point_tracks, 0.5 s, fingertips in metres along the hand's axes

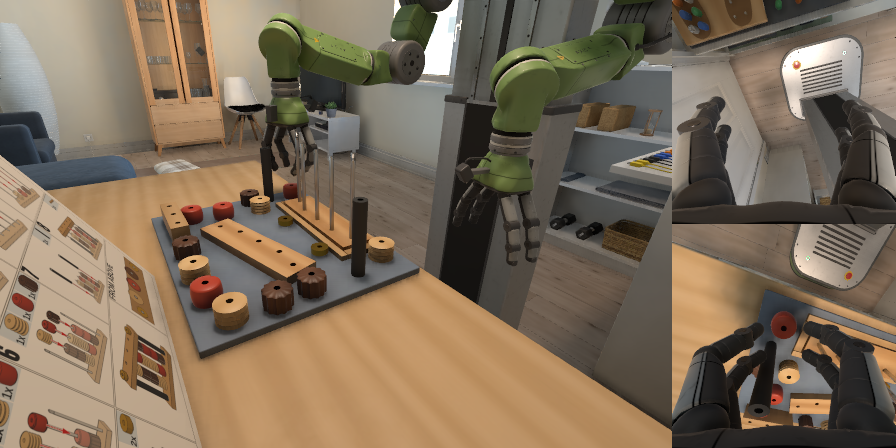R -104 -133 804, 0 90 43, 79 26 -56, 44, tips 19 -30 147, 18 30 147, -18 30 146, -18 -30 146. L 274 20 626, 0 90 43, -28 -41 87, 126, tips 18 74 147, 18 -74 147, -18 -74 147, -18 74 147. Base. Camera 1095, 0 -90 -43
0: (285.8, 109.3, 0.752)
1: (279.2, 162.0, 0.821)
2: (299.4, 166.8, 0.786)
3 thumb: (0.019, -0.030, 0.147)
4 index: (0.018, 0.030, 0.147)
5 middle: (-0.018, 0.030, 0.146)
6 ring: (-0.018, -0.030, 0.146)
10: (503.7, 168.5, 0.575)
11: (465.0, 218.1, 0.689)
12: (520.5, 254.5, 0.562)
13 thumb: (0.018, 0.074, 0.147)
14 index: (0.018, -0.074, 0.147)
15 middle: (-0.018, -0.074, 0.147)
16 ring: (-0.018, 0.074, 0.147)
base: (0.000, 0.000, 0.000)

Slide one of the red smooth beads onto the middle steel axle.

0: (286.5, 114.9, 0.757)
1: (279.6, 166.8, 0.826)
2: (299.7, 171.9, 0.791)
6 ring: (-0.018, -0.030, 0.147)
10: (503.7, 168.6, 0.575)
11: (465.1, 218.1, 0.689)
12: (520.5, 254.6, 0.562)
